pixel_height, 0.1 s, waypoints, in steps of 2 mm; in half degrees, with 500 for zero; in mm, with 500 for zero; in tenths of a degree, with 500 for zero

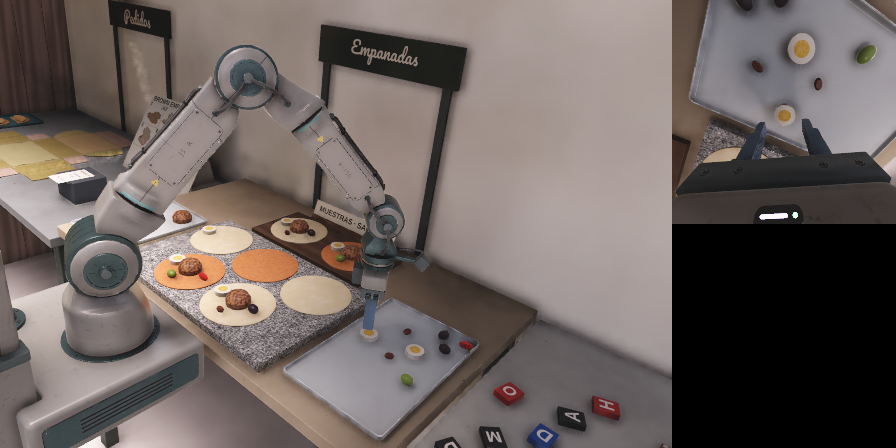R 124 612 890, 0 100 0, -15 0 -99, 51. Base. Camera 1489, 4 42 91, 100 -9 0

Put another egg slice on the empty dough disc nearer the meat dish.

R370315439500499500500 B500500500
